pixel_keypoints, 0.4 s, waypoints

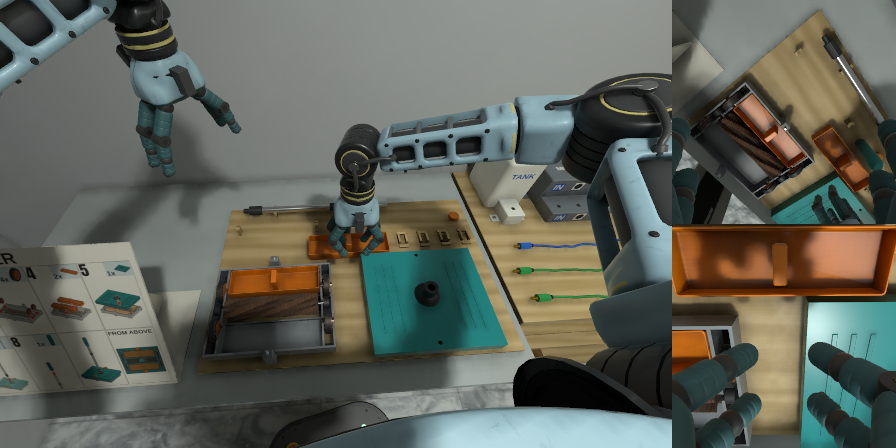R 39 43 594, 1 70 71, 100 -5 4, 30, tips 19 -23 131, 19 23 131, -19 23 131, -19 -23 131. L -227 -134 456, 0 61 79, 57 -65 50, 112, tips 19 66 131, 19 -66 131, -19 -66 131, -19 66 131. Base. Camera 619, 0 -61 -79

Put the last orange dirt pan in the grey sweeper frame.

R516451627503517595525515594t500500500i500500500m500500500r500499500 L324259501391348500325409501 B500500500
